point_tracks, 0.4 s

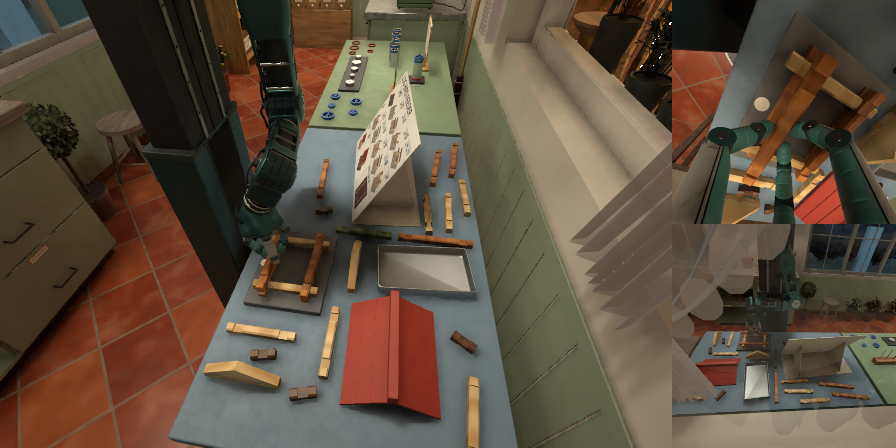R -145 70 775, 15 72 68, 97 1 -22, 20, tips 0 -22 153, 14 8 152, -15 8 152. Base. Camera 666, -3 -70 -71
0: (257.8, 215.4, 0.693)
1: (265.4, 252.3, 0.779)
2: (281.4, 252.9, 0.770)
3: (0.000, -0.022, 0.153)
4: (0.014, 0.008, 0.152)
5: (-0.015, 0.008, 0.152)
base: (0.000, 0.000, 0.000)

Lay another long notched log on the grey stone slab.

0: (258.1, 215.1, 0.701)
1: (268.3, 251.3, 0.787)
2: (278.3, 251.8, 0.781)
3: (0.000, -0.015, 0.151)
4: (0.013, 0.004, 0.151)
5: (-0.014, 0.004, 0.150)
